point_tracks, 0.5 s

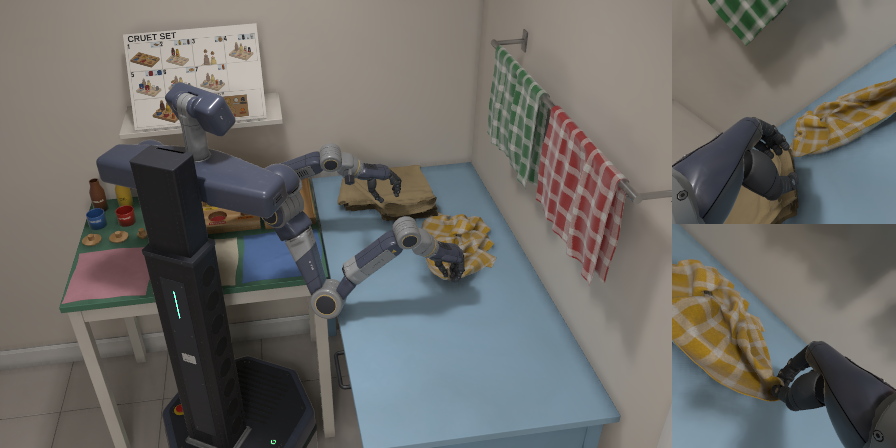R 329 143 1995, 18 79 59, 94 -31 13, 0, tips 19 38 125, 21 53 126, 8 51 126, -13 46 122, -27 49 109. L 167 -90 2204, 38 73 57, -91 41 8, 35, tips 15 -22 124, 21 -72 125, 4 -72 125, -13 -73 122, -28 -75 109. Base. Camera 2117, -4 -82 -57
0: (445.3, 240.4, 1.923)
1: (445.6, 273.5, 1.993)
2: (452.0, 271.3, 1.996)
3: (0.019, 0.038, 0.125)
4: (0.021, 0.053, 0.126)
5: (0.008, 0.051, 0.126)
6: (-0.013, 0.046, 0.122)
7: (-0.027, 0.049, 0.109)
10: (374.3, 165.7, 2.135)
11: (379.4, 198.4, 2.206)
12: (395.3, 191.3, 2.202)
13: (0.015, -0.022, 0.124)
14: (0.021, -0.072, 0.125)
15: (0.004, -0.072, 0.125)
16: (-0.013, -0.073, 0.122)
17: (-0.028, -0.075, 0.109)
base: (0.000, 0.000, 0.000)

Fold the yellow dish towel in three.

0: (443.5, 233.4, 1.952)
1: (443.7, 266.3, 2.022)
2: (449.8, 263.9, 2.025)
3: (0.021, 0.077, 0.104)
4: (0.019, 0.031, 0.115)
5: (0.005, 0.038, 0.119)
6: (-0.013, 0.047, 0.122)
10: (370.2, 161.6, 2.157)
11: (375.2, 194.1, 2.229)
12: (390.7, 186.8, 2.226)
14: (0.021, -0.073, 0.125)
17: (-0.027, -0.075, 0.109)
base: (-0.007, -0.005, -0.033)
